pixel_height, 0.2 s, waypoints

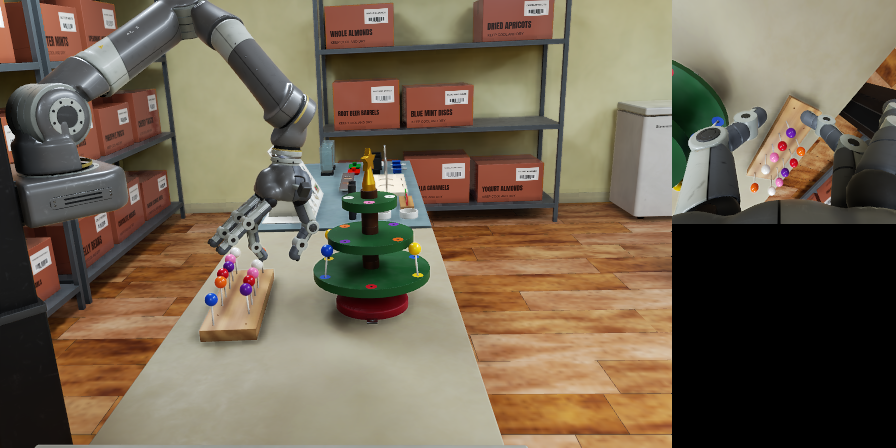R -132 381 1114, -14 98 -11, -89 -17 -43, 46, tips 0 -36 176, 30 124 157, 0 34 178, -30 125 157. Base. Camera 580, -1 28 96, 100 4 0

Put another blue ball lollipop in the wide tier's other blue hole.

R251256186500511505501t500500500i500500500m500501501r500500500 B500500500
